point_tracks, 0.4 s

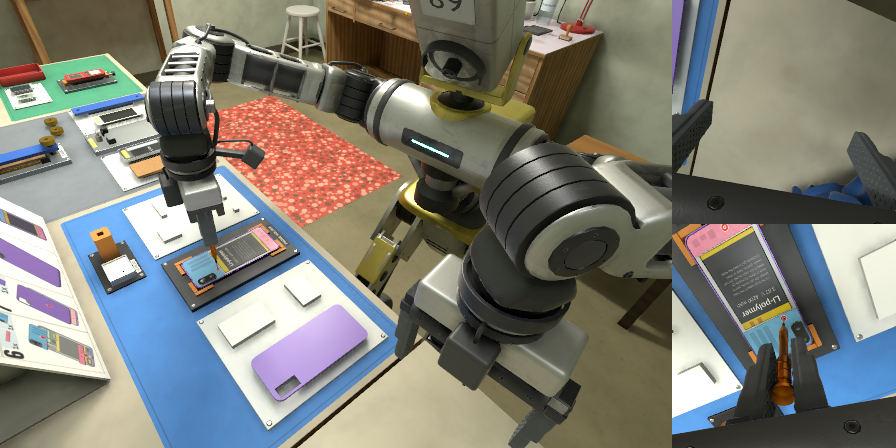R -200 15 614, -4 75 67, 45 61 -66, 13. L 113 149 361, -4 75 66, 73 47 -49, 110. Base. Camera 523, 4 -75 -66
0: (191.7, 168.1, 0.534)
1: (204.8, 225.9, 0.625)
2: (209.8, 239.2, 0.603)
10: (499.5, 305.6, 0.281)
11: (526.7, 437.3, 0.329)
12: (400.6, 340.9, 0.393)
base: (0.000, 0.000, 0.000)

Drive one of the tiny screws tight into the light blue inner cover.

0: (192.7, 168.6, 0.537)
1: (212.0, 228.9, 0.624)
2: (203.8, 236.6, 0.610)
10: (499.0, 305.4, 0.281)
11: (526.3, 437.2, 0.329)
12: (400.2, 340.7, 0.393)
